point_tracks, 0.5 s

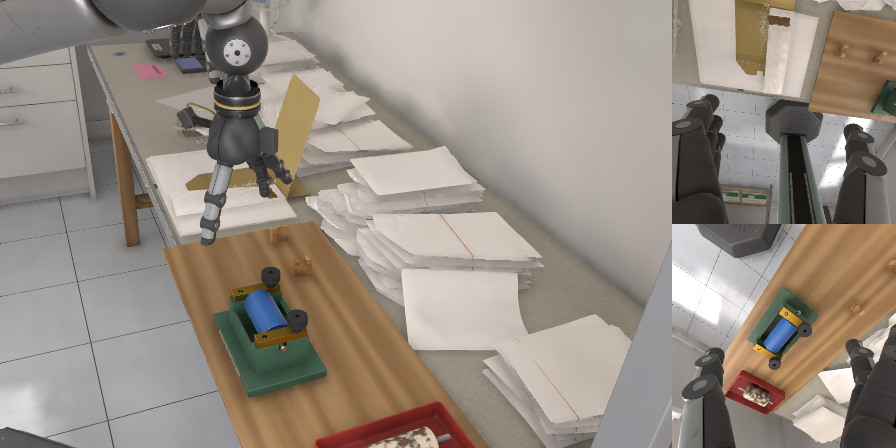R -137 -21 949, -7 85 52, 41 -45 79, 126, tips 0 -76 145, 23 102 130, 0 74 147, -23 101 130. L -243 -291 1205, -7 85 53, 48 49 -73, 126, tips 0 76 145, 23 -74 147, 0 -74 147, -23 -74 147. Base. Camera 726, 6 -85 -53
0: (236.7, 128.6, 0.887)
1: (208.2, 231.6, 0.891)
2: (263.4, 186.7, 1.007)
3: (0.000, -0.076, 0.145)
4: (0.023, 0.102, 0.130)
5: (0.000, 0.074, 0.147)
6: (-0.023, 0.101, 0.130)
10: (195.9, -9.6, 1.142)
11: (212.9, 73.2, 1.152)
12: (185.9, 47.2, 1.259)
13: (0.000, 0.076, 0.145)
14: (0.023, -0.074, 0.147)
15: (0.000, -0.074, 0.147)
16: (-0.023, -0.074, 0.147)
base: (0.000, 0.000, 0.000)

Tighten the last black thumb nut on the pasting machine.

done
